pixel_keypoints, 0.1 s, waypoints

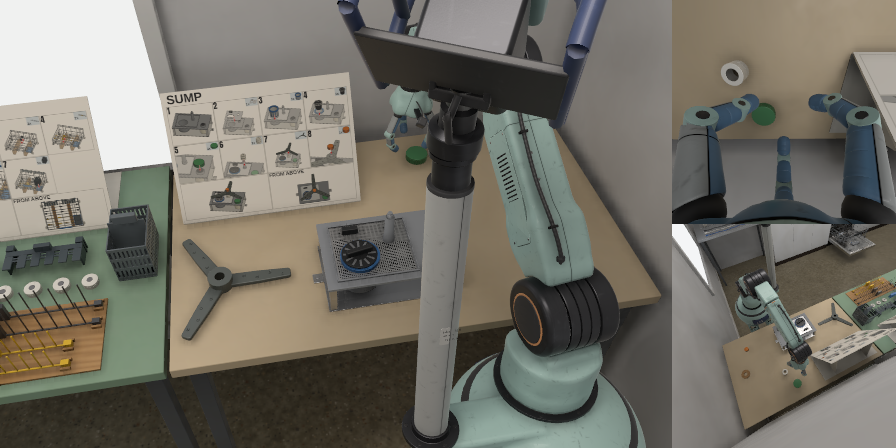R 168 -198 1453, 2 69 73, -93 -25 26, 65, tips 0 -40 147, 35 20 146, -35 20 146. Base. Camera 1066, -2 -68 -74

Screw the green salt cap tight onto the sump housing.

R580309540594373542559368535t500500500i500500500m500500500 B500500500
